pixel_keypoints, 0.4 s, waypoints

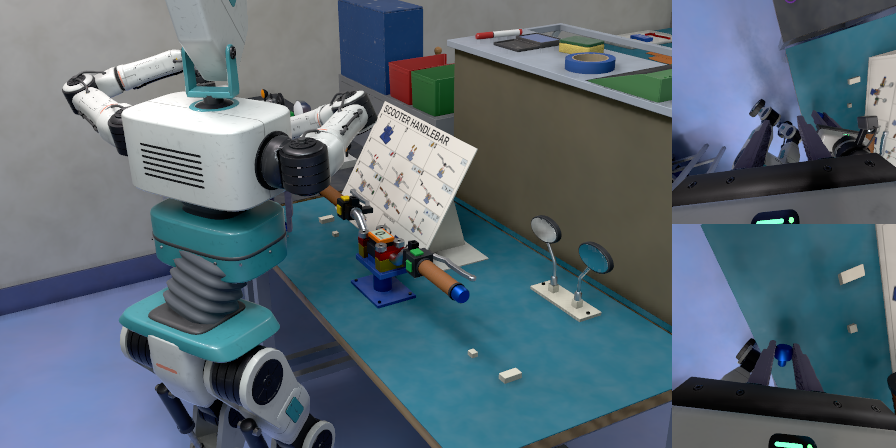R -143 7 2125, 5 91 42, 100 -1 -9, 30. L -313 -187 2101, 16 95 27, 95 -22 22, 49. Base. Camera 930, -5 -91 -41

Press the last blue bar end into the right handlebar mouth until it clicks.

R442437500442501499450500500 B500500500
